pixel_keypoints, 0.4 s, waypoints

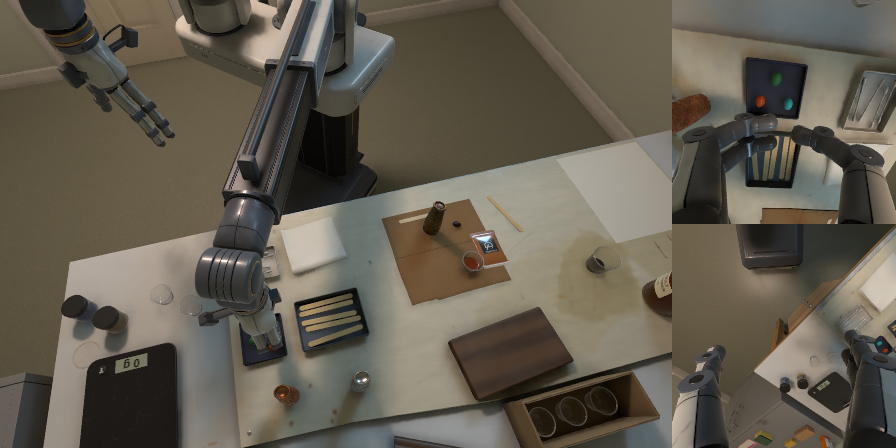R -363 -187 634, 3 49 87, 85 44 -28, 126, tips 0 -75 146, 12 74 147, -12 74 147. L -127 177 656, 2 47 88, -30 -84 45, 13, tips 0 15 129, 12 -14 131, -12 -14 131. Camera 728, -3 -50 -87

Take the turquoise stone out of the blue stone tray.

R257253500 L417627548430640538432661542t500500499i500499501m500499501
